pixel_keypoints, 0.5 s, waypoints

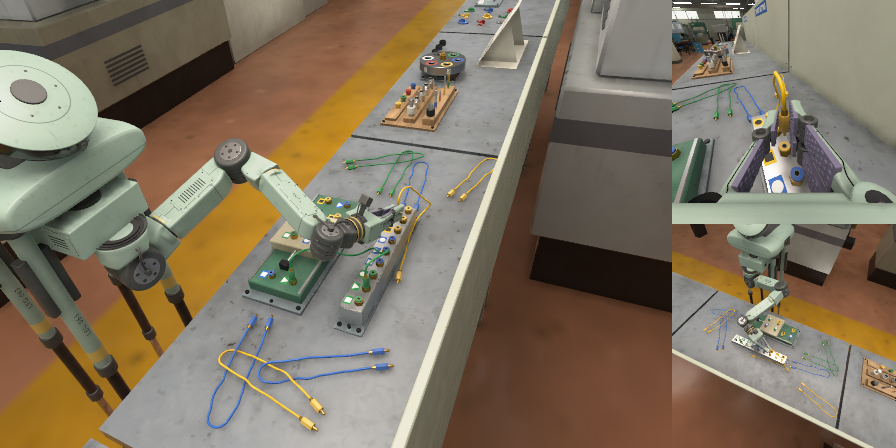R 154 -33 1209, 72 -29 63, 69 43 -58, 13. Base. Camera 893, -9 -77 -63

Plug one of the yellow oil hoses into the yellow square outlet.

R526514520553491515558496521 B500500500
